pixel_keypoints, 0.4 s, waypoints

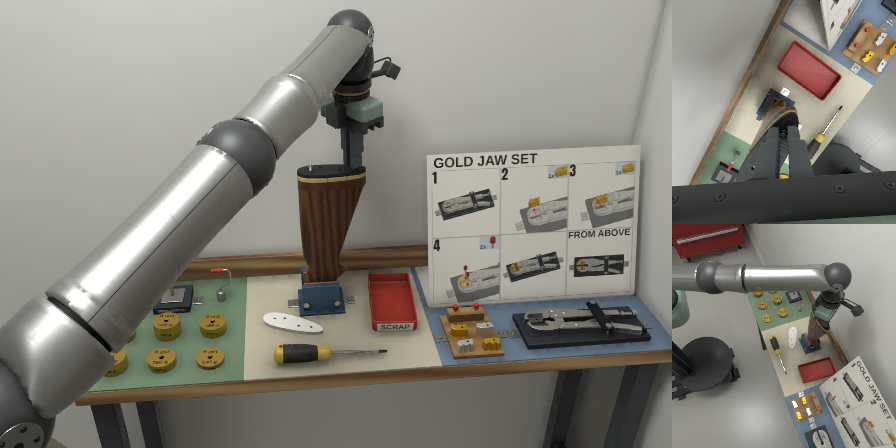R 29 -115 1185, 3 83 55, 66 40 -64, 8. Camera 821, -1 -86 -51

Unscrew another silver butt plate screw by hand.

R514306500511398498520405501
